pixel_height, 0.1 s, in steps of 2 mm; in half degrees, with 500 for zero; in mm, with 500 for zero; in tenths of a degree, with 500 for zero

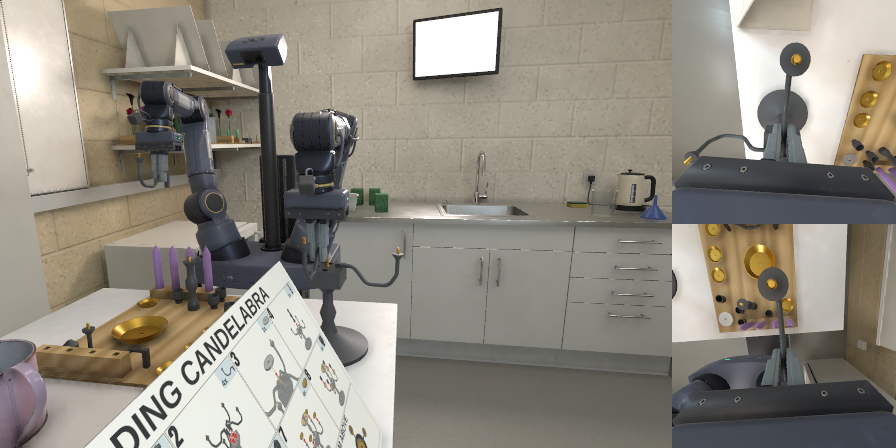R -480 87 1076, -2 99 -11, -99 0 15, 7. L -35 205 714, 1 100 4, -98 0 21, 7. Base. Camera 1330, 0 20 98, 100 1 0

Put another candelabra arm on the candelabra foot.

R159177621500500500493 L318254562500500500493
